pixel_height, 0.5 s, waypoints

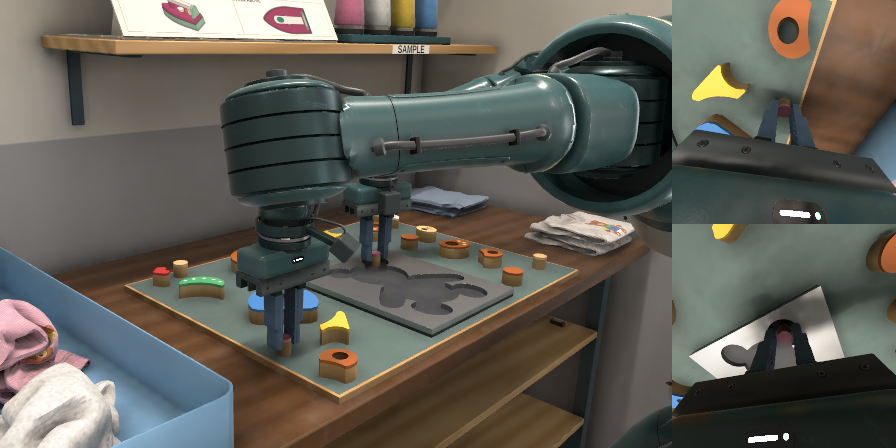R 78 362 1093, 0 100 0, 85 0 53, 23. L -54 366 763, 0 100 0, -70 0 -72, 17. Base. Camera 401, 1 28 96, 100 -3 0

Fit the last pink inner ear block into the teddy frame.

R379235064500500500514 L287302072500500500498 B500500500
